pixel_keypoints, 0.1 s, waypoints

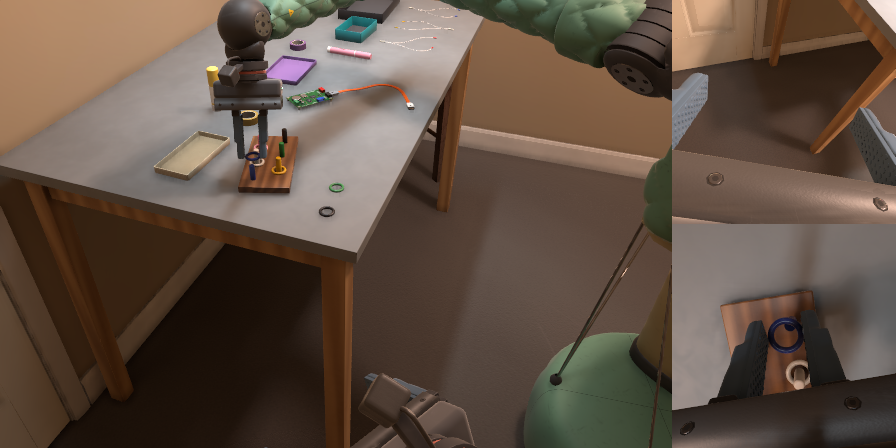R -146 -127 1006, 1 95 30, -100 2 -2, 27. L -7 176 508, -58 -4 82, 76 -38 52, 110. Camera 591, 0 -79 -62

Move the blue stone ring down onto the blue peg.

R411289499426394499402394499 L586865500544736500431855500
